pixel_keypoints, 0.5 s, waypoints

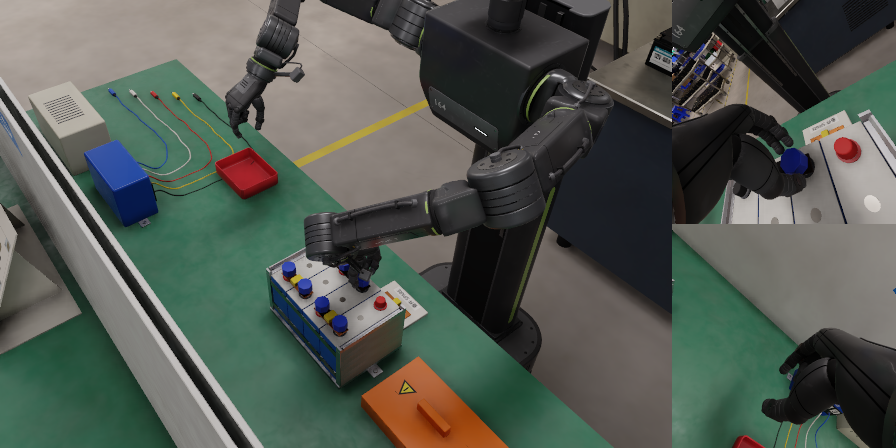R -186 -200 1316, 0 71 71, -80 43 -43, 21, tips 13 16 105, 13 62 105, 5 36 62, -8 34 56, -18 33 50. L 50 97 1176, 0 71 70, -60 56 -57, 32, tips 13 -17 105, 20 -61 105, 5 -61 105, -8 -34 55, -18 -33 50. Base. Camera 1055, 0 -71 -71

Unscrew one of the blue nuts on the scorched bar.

R406285500t500500500i501500500m500500499r500500500l500500500 L527509500519585503531566497t500494500i500505500m500505500r500501500l500500499 B500500500
